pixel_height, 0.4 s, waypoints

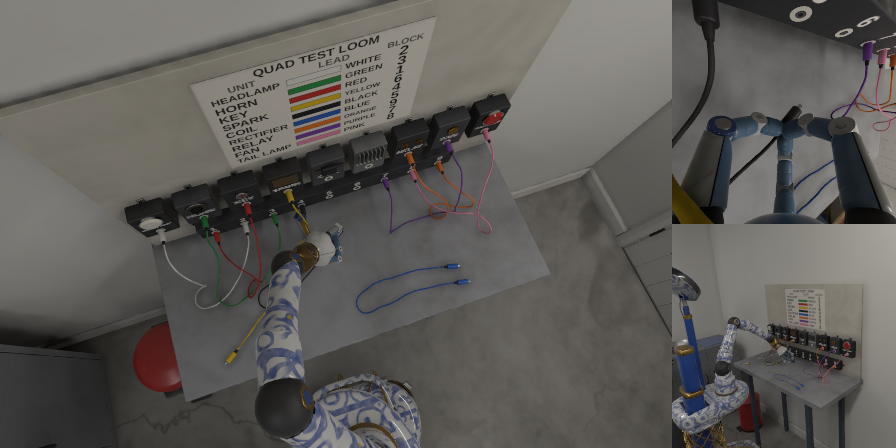R -5 1172 355, 41 76 50, 91 -33 -26, 1, tips 0 -10 132, 5 3 130, -8 6 133. Base. Camera 1225, 0 95 32, 100 0 0

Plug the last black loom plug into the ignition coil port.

R349243093500500500499t500511493i489494492m514490488 B500500500
